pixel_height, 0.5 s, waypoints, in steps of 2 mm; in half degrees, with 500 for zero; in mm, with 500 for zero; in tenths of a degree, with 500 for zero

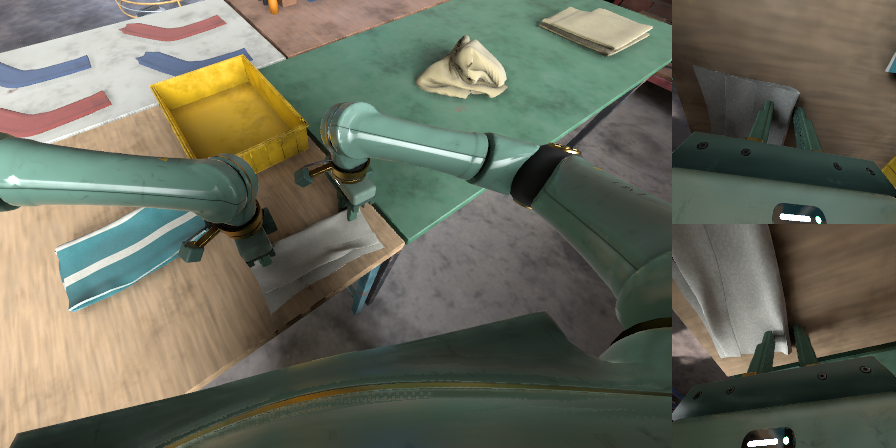R 25 474 305, 1 100 -3, -50 3 87, 28. L -148 474 201, 0 100 -2, -50 2 87, 30. Base. Camera 1289, 0 87 49, 100 0 0

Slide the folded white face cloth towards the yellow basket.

R346210406500500500500 L262253406
